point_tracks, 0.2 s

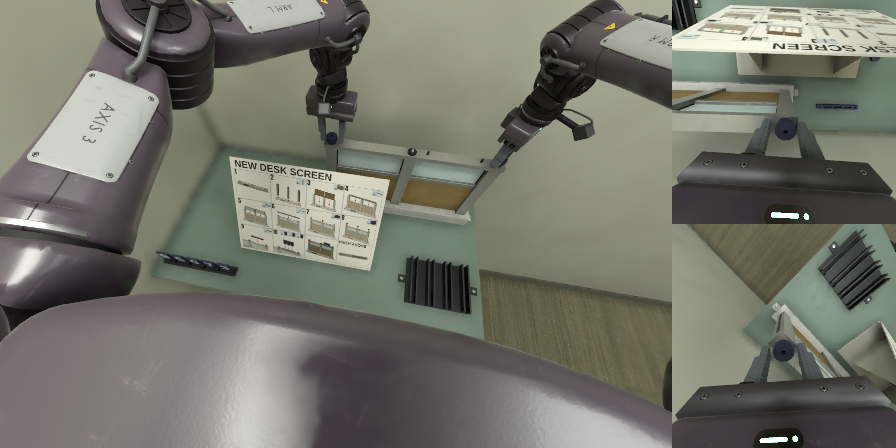R 411 -164 635, 0 48 88, -76 57 -31, 38. L -9 -231 672, 0 48 88, -97 -21 12, 38. Base. Camera 771, 0 -47 -88
0: (533.2, 116.2, 0.529)
1: (506.9, 151.2, 0.644)
2: (493.8, 162.8, 0.626)
10: (330.7, 93.1, 0.566)
11: (320.8, 133.3, 0.675)
12: (342.1, 137.1, 0.669)
base: (0.000, 0.000, 0.000)

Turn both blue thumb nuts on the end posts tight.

0: (533.0, 116.1, 0.529)
1: (502.5, 154.9, 0.638)
2: (498.0, 158.9, 0.632)
10: (330.5, 93.0, 0.567)
11: (327.4, 135.0, 0.672)
12: (335.0, 135.3, 0.672)
